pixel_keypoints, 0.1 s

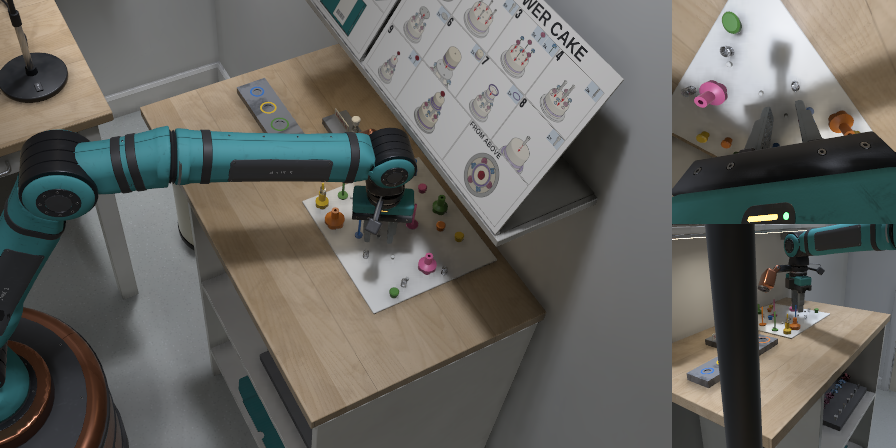R 82 22 1711, -4 61 79, -100 -6 -1, 32. Camera 1415, 4 -61 -79

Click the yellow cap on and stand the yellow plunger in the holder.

R563462503569520503543520502
